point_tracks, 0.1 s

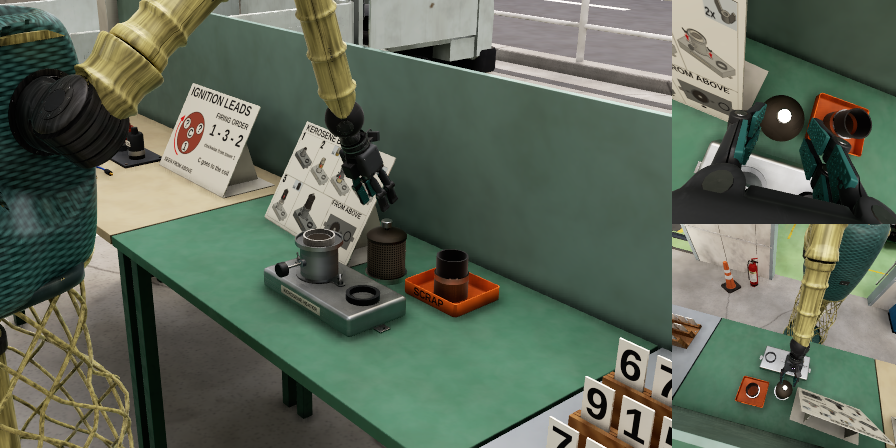R 98 -64 2016, 34 72 60, 66 27 -70, 56. Base. Camera 909, 0 -93 -37
0: (360.0, 156.3, 1.944)
1: (365.5, 191.6, 2.042)
2: (387.9, 199.7, 1.989)
base: (0.000, 0.000, 0.000)

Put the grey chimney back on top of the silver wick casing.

0: (360.8, 158.2, 1.947)
1: (366.3, 193.3, 2.046)
2: (388.7, 201.4, 1.992)
